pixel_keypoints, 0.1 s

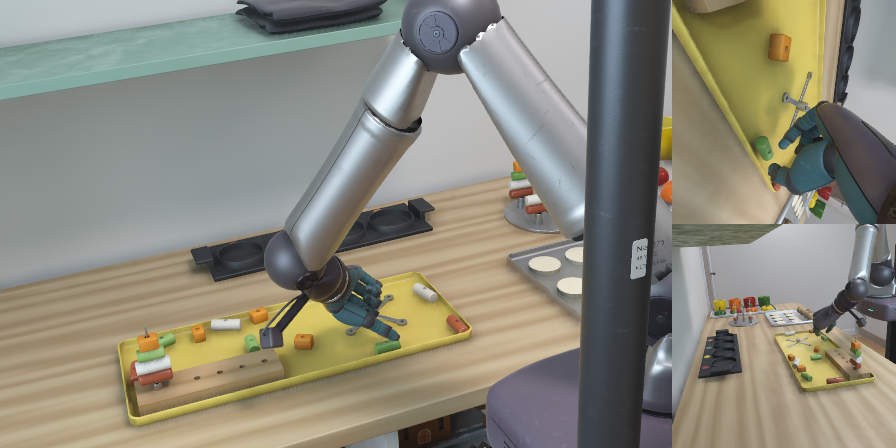R 71 152 1201, 79 53 31, -30 -11 95, 11, tips 16 29 124, 15 65 126, 6 44 74, -10 41 66, -21 39 59. Base. Camera 1498, -9 -91 -41

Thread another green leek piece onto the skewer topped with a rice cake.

R482608505552674505545666504t500500500i500500500m500500500r500500500l500500500 B500500500
